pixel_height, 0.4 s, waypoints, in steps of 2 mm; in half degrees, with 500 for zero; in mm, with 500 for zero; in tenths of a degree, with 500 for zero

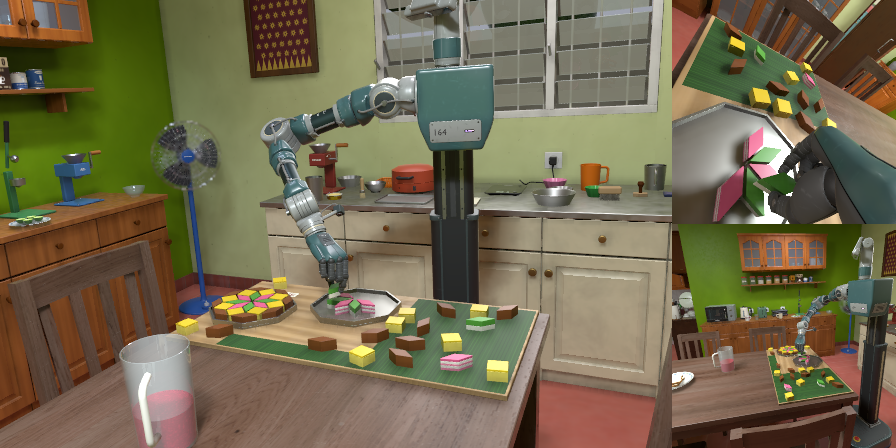R -29 470 1352, 0 100 0, 59 0 -81, 10, tips 15 29 124, 15 65 126, 6 43 72, -10 40 64, -21 39 58. Base. Camera 1302, -1 22 97, 100 6 0

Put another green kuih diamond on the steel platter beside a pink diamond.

R352279414500463500490t500503499i500497499m500500500r500500500l500500500 B500500500
